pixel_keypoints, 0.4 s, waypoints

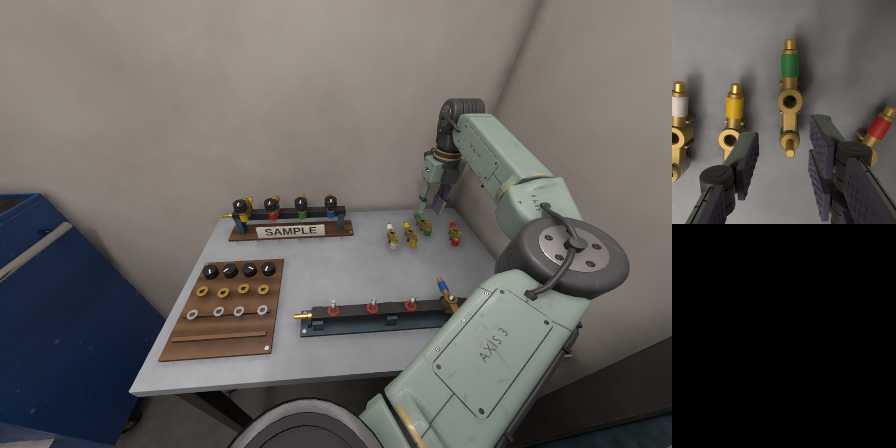R 272 -49 649, -1 77 64, 99 -10 13, 36. Base. Camera 467, 0 -77 -64

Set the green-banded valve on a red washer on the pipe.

R601421541581476538598474537 B499500500
